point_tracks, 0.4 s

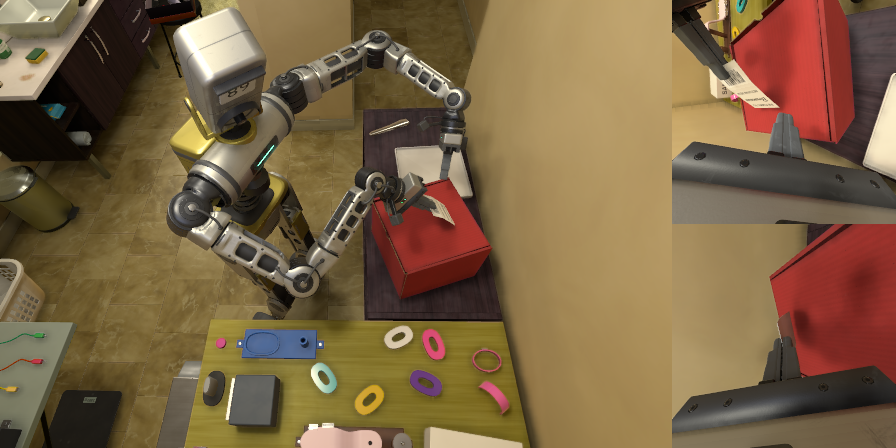R 254 -48 987, 82 27 50, -55 59 60, 0. L 314 -142 1062, -8 94 32, 18 -30 94, 0. Base. Camera 1113, -5 -53 -85
0: (396.3, 191.3, 0.927)
1: (431.8, 202.8, 0.981)
2: (426.6, 207.4, 0.993)
10: (450.4, 131.8, 1.023)
11: (442.6, 173.5, 1.071)
12: (443.3, 174.7, 1.052)
base: (0.000, 0.000, 0.000)

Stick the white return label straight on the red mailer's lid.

0: (394.9, 198.4, 0.942)
1: (429.4, 207.8, 1.000)
2: (424.3, 212.3, 1.011)
